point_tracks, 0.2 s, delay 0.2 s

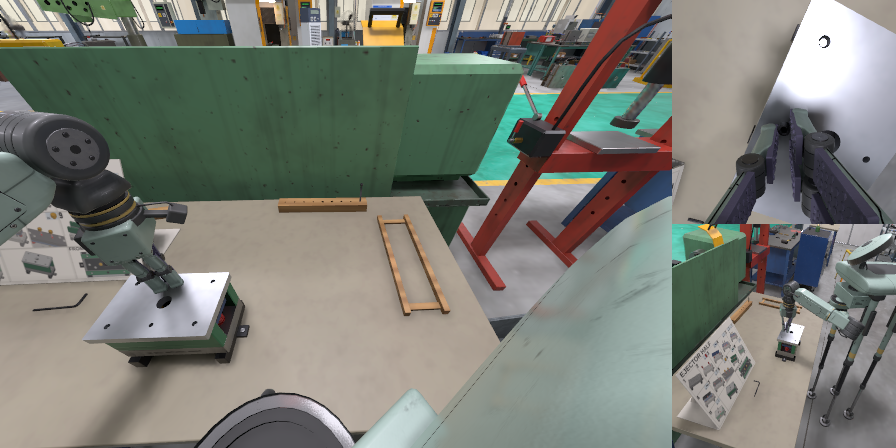R -310 98 408, 0 75 66, 44 60 -67, 9. Base. Camera 503, 0 -74 -67
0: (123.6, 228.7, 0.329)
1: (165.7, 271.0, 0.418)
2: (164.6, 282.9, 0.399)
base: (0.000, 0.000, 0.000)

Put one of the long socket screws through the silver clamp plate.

0: (126.0, 226.8, 0.332)
1: (173.2, 269.2, 0.421)
2: (159.6, 279.8, 0.404)
